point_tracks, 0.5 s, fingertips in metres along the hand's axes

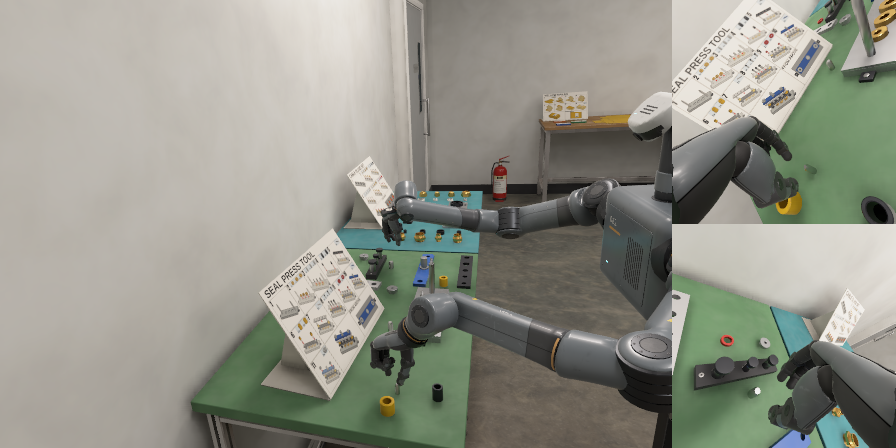R 211 57 1598, 20 92 35, -38 -26 89, 34, tips 16 22 123, 26 72 125, 6 72 125, -13 40 66. L 128 339 992, 0 97 25, 69 18 -70, 13, tips 17 -26 123, 25 -67 125, 6 -44 75, -13 -41 66. Base. Camera 721, -10 -94 -33
0: (388.1, 208.1, 1.557)
1: (397.0, 241.0, 1.574)
2: (389.5, 236.7, 1.622)
3 thumb: (0.016, 0.022, 0.123)
4 index: (0.026, 0.072, 0.125)
5 middle: (0.006, 0.072, 0.125)
6 ring: (-0.013, 0.040, 0.066)
10: (393.5, 325.3, 0.962)
11: (397.6, 376.9, 0.981)
12: (386.2, 370.8, 1.004)
13 thumb: (0.017, -0.026, 0.123)
14 index: (0.025, -0.067, 0.125)
15 middle: (0.006, -0.044, 0.075)
16 ring: (-0.013, -0.041, 0.066)
base: (0.000, 0.000, 0.000)

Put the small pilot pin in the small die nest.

0: (386.7, 221.1, 1.592)
1: (394.8, 253.5, 1.609)
2: (389.9, 248.2, 1.659)
3 thumb: (0.016, 0.021, 0.124)
6 ring: (-0.013, 0.040, 0.067)
10: (393.4, 325.1, 0.962)
11: (397.7, 376.8, 0.981)
12: (386.1, 370.6, 1.004)
